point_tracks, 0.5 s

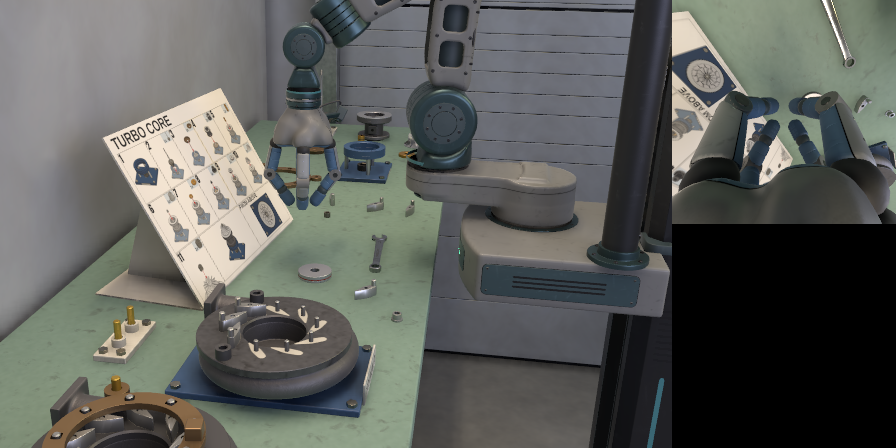R -59 -49 1360, -3 94 33, 5 33 -94, 26, tips 0 -23 158, 22 0 158, 0 22 158, -22 0 157. Base. Camera 555, 1 -94 -35
0: (302.1, 128.0, 1.320)
1: (301.1, 191.4, 1.381)
2: (301.4, 199.1, 1.338)
3: (0.000, -0.023, 0.158)
4: (0.022, 0.000, 0.158)
5: (0.000, 0.022, 0.158)
6: (-0.022, 0.000, 0.157)
base: (0.000, 0.000, 0.000)

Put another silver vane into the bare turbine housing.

0: (319.2, 109.3, 1.462)
1: (313.1, 167.5, 1.522)
2: (323.8, 173.5, 1.484)
4: (0.022, 0.000, 0.157)
5: (0.000, 0.022, 0.157)
